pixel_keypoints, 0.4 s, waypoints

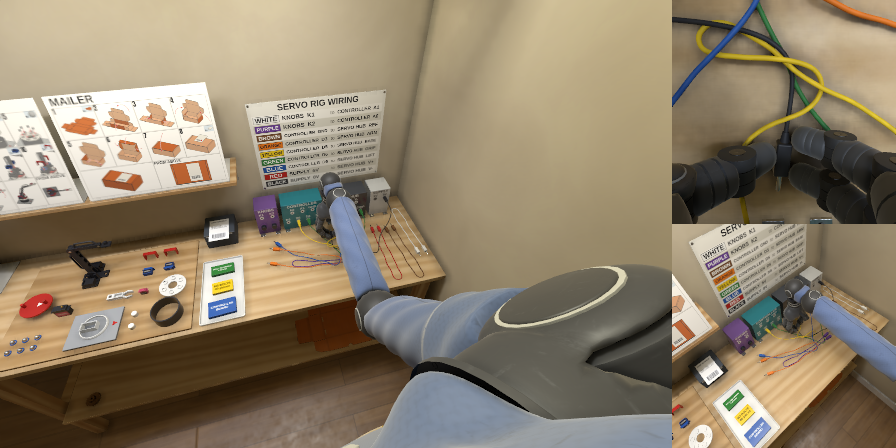R -21 36 1266, 0 70 71, -99 10 -10, 10, tips 0 -17 174, 15 15 176, -15 15 176. Base. Head -34 45. Camera 944, 0 -70 -71

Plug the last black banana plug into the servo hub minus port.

R494481501496512500492512501t500504500i500497500m500498500 B500500500 E501500
